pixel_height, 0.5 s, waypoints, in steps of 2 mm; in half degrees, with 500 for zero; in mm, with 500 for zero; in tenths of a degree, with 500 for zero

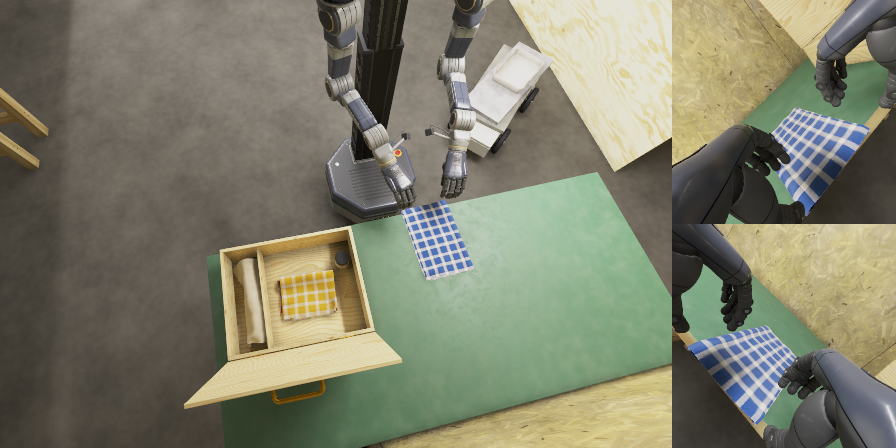R 234 1133 579, 18 95 -26, 53 -31 -79, 46, tips 15 16 124, 21 77 125, 4 77 125, -13 78 121, -28 80 110. L 378 1133 611, -4 95 -31, 13 31 94, 46, tips 15 -16 124, 21 -77 126, 4 -77 125, -13 -77 122, -28 -79 110. Base. Camera 2060, 0 92 39, 100 0 0

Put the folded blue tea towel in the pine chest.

R404202438479493485500t500500500i500500500m500500500r500500500l500500500 L441195438474500504501t500501500i500500500m500500500r500500500l500500500 B500500500
